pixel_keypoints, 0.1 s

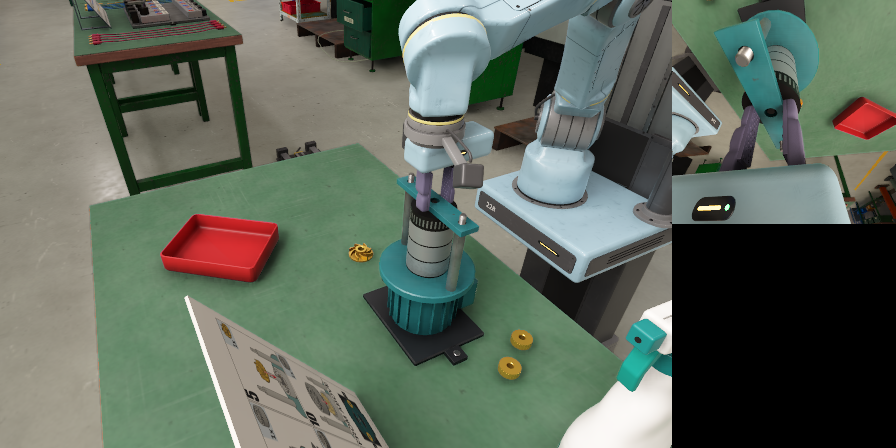R 118 -32 585, 3 81 59, -90 28 -34, 27. Camera 1364, -2 -81 -58

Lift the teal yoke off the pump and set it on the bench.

R598324495596454488583461503
